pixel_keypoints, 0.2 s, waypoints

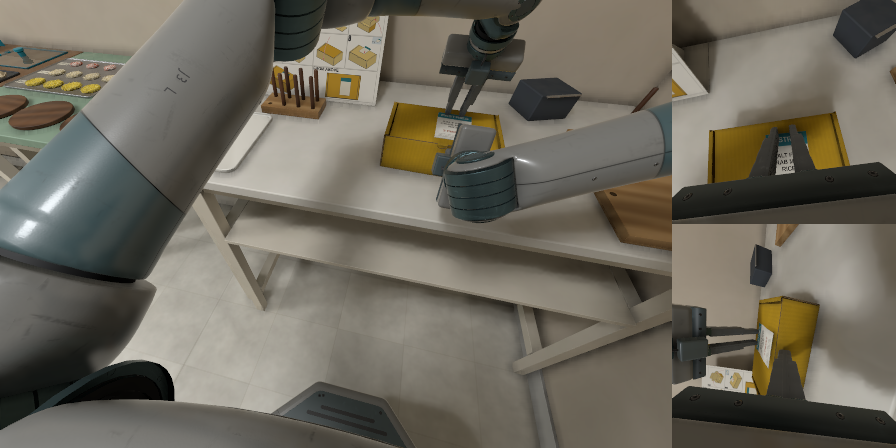R 240 -143 551, 26 -38 89, -12 90 42, 0. L 282 -270 623, 12 25 96, 96 22 -18, 20. Base. Camera 409, 0 -64 -77

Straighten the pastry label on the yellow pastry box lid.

R623412500616386498612405502 L637275484625346480607342480 B500500500
